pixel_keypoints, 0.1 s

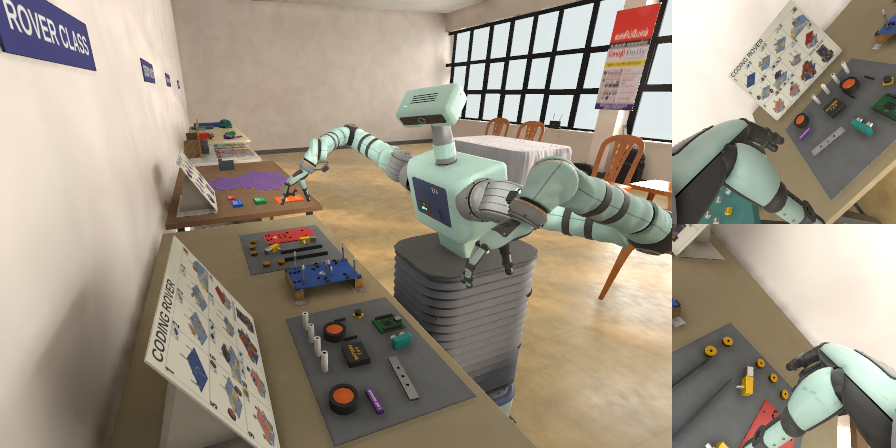R -148 -84 1284, 1 93 36, -94 14 -32, 60, tips 13 -10 103, 13 89 104, 5 36 65. L 287 96 666, 2 93 36, 94 -13 31, 81, tips 13 10 103, 18 -89 104, 3 -90 105. Base. Camera 560, -1 -94 -35

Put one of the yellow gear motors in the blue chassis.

R455417500466464500448468500t500504501i500496501m500500497 L660485500671568500628582500 B500500500
